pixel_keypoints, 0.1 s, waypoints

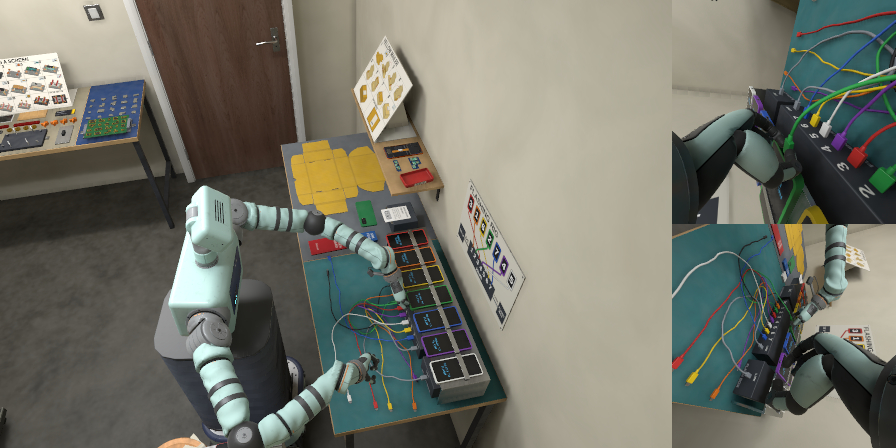R 124 454 1480, 59 61 53, 19 -74 65, 11, tips 15 23 91, 14 56 92, 6 37 63. L 257 283 1757, 52 50 69, -14 -75 64, 2, tips 18 -28 90, 15 -49 91, 5 -38 52. Base. Camera 1635, -3 -67 -75

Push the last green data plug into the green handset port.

R517693501540726503540716499t500500500i501499500m500500500 L556595502571613499571617503t498483490i503515491m500500500 B500500500
